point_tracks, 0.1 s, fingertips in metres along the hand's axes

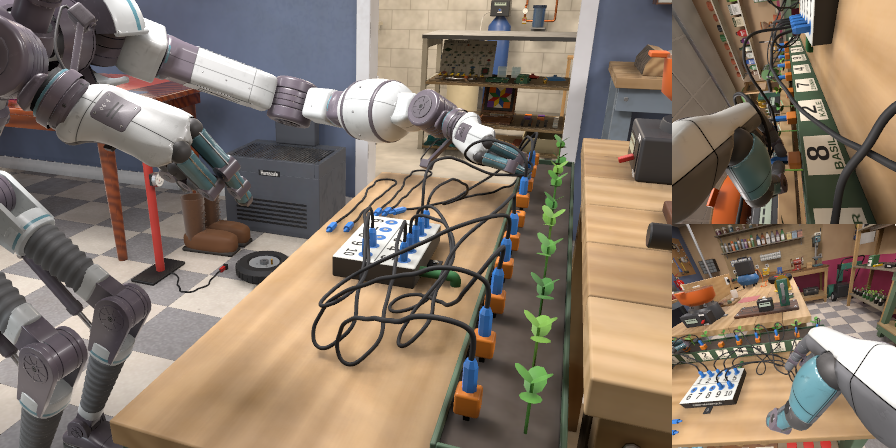R -149 -45 695, 39 52 76, 81 20 -56, 50, tips 21 9 154, 21 106 155, 9 55 93. L 355 -92 1072, 86 48 -16, 24 -9 97, 0, tips 17 -45 133, 27 -69 137, 8 -55 79. Base. Camera 409, 0 -93 -37
0: (144.8, 118.7, 0.603)
1: (189.7, 180.1, 0.714)
2: (230.6, 190.0, 0.675)
3 thumb: (0.021, 0.009, 0.154)
4 index: (0.021, 0.106, 0.155)
5 middle: (0.009, 0.055, 0.093)
10: (470.5, 142.5, 1.092)
11: (529.0, 172.8, 1.082)
12: (529.9, 172.8, 1.063)
13 thumb: (0.017, -0.045, 0.133)
14 index: (0.027, -0.069, 0.137)
15 middle: (0.008, -0.055, 0.079)
base: (0.000, 0.000, 0.000)

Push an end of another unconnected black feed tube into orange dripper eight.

0: (146.4, 120.2, 0.603)
1: (191.1, 181.4, 0.714)
2: (231.8, 191.4, 0.675)
3 thumb: (0.022, 0.009, 0.153)
5 middle: (0.009, 0.055, 0.092)
10: (470.7, 141.8, 1.093)
11: (528.9, 172.5, 1.083)
12: (529.8, 172.5, 1.063)
13 thumb: (0.023, -0.052, 0.137)
14 index: (0.027, -0.063, 0.139)
15 middle: (0.008, -0.055, 0.084)
